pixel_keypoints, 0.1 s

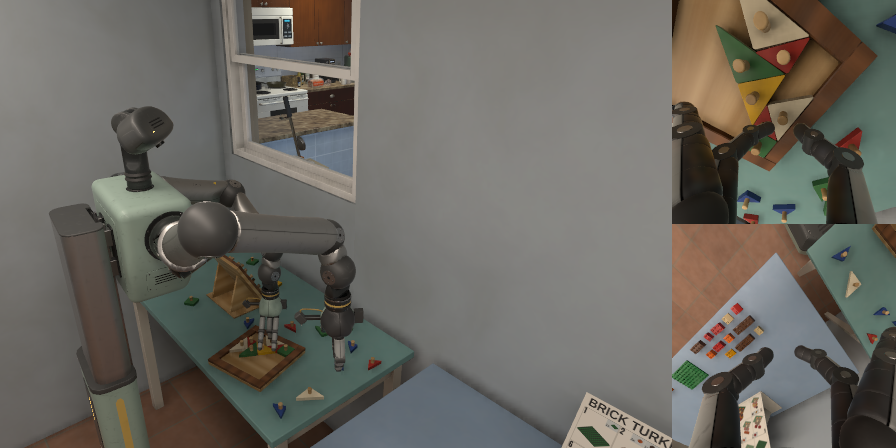R 3 314 1133, 0 92 40, -11 -40 91, 24, tips 0 -21 145, 23 103 129, 0 20 147, -23 103 129. L -220 379 1684, 0 94 35, 8 -35 93, 21, tips 0 20 145, 23 -97 134, 0 -19 147, -23 -95 136. Base. Camera 1091, 1 -91 -41

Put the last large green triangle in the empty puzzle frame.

R501634500502710497499689503t500500500i500500500m500500500r500500500 L444606504447645507445657501t500502500i500496497m500499500r500495496 B500500500
